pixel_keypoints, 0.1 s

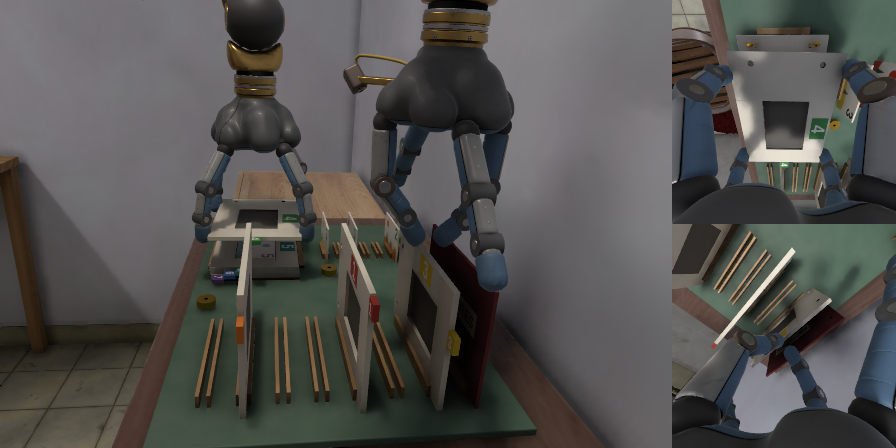R 98 6 504, -5 94 33, 99 0 14, 8, tips 0 -14 179, 146 0 158, 0 14 179, -146 0 158. L -123 -14 754, -4 94 33, 62 -24 75, 185, tips 0 107 179, 97 0 181, 2 -98 180, -100 2 180. Base. Camera 1217, 5 -94 -34

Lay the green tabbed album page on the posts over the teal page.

R606337503581510504602511503t500501500i499500500m500500500r500500500 L420370503461466496372507511t500488503i479509503m489522503r524490503 B500500500
